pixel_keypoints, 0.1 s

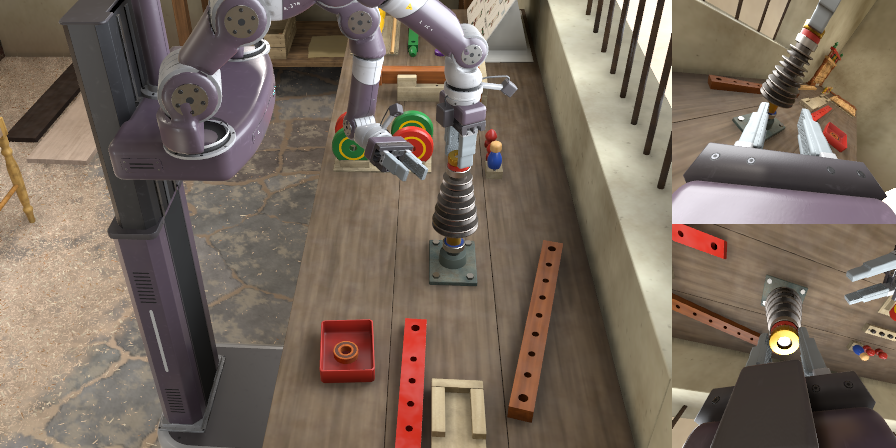R 238 -134 1452, 4 79 61, -36 -55 75, 40. L 167 -112 1637, 50 55 -67, -83 9 -55, 42. Base. Camera 1869, -5 -79 -61

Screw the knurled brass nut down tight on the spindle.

R625313500630410496611381504 L545382500 B500500500
